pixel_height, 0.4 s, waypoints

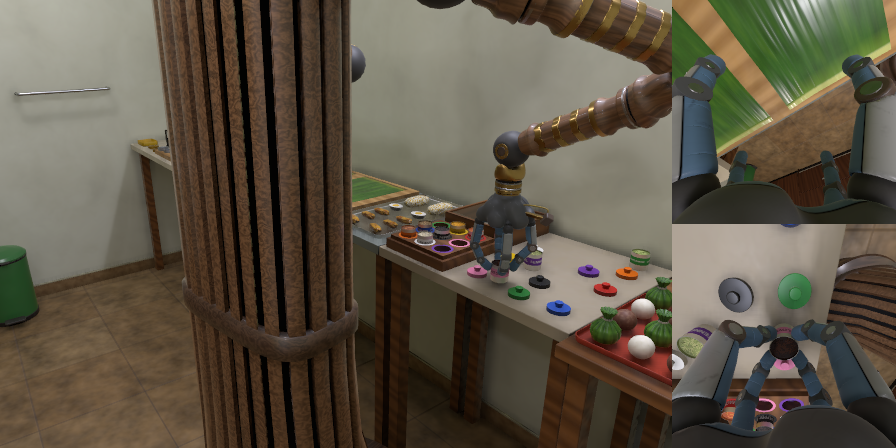R 392 529 1175, 0 100 0, -99 0 17, 37, tips 0 -28 179, 28 0 179, 0 29 179, -28 0 178. L -154 417 1958, 0 100 0, 71 0 -70, 195, tips 0 110 179, 110 0 179, 0 -110 179, -110 0 179. Base. Camera 581, -1 34 94, 100 2 0

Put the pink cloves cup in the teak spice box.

R485238093500500500485t500515493i480500490m500478489r519500491 L296154164 B500500500
